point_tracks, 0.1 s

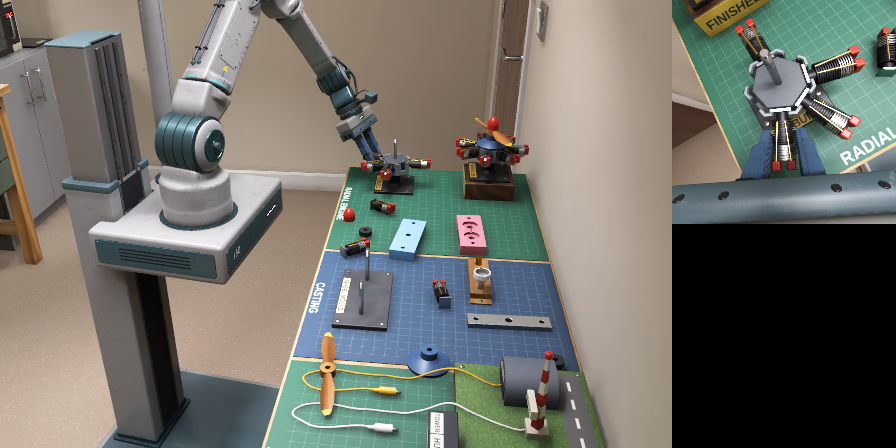R 98 -177 1746, 47 85 23, -54 49 -69, 25. Base. Camera 1530, -1 -89 -47
0: (351.4, 114.2, 1.718)
1: (376.9, 151.6, 1.762)
2: (368.2, 158.8, 1.731)
base: (0.000, 0.000, 0.000)

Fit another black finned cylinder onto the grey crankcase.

0: (351.4, 114.3, 1.718)
1: (378.6, 150.3, 1.768)
2: (366.5, 160.3, 1.725)
